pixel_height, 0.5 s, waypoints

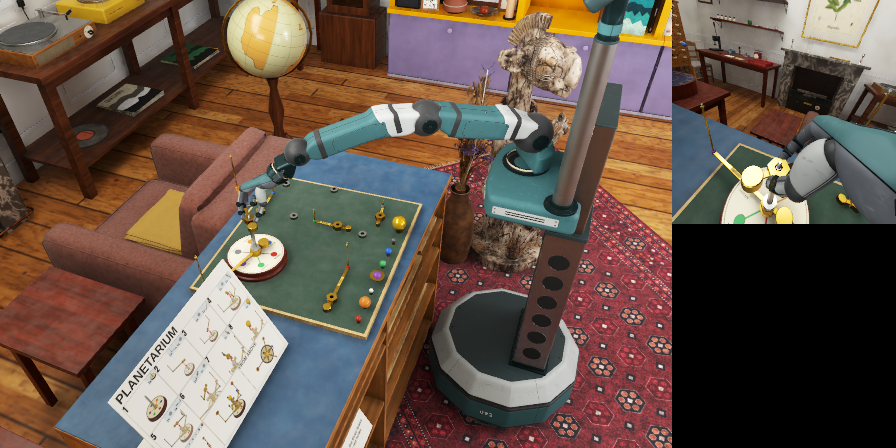R -289 1056 1246, -19 87 -46, -92 0 39, 13, tips 15 27 124, 15 65 125, 6 45 63. Base. Camera 1241, -3 66 75, 100 4 0

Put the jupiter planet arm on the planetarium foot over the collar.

R252233118501500500487t501518495i503481494m500500500
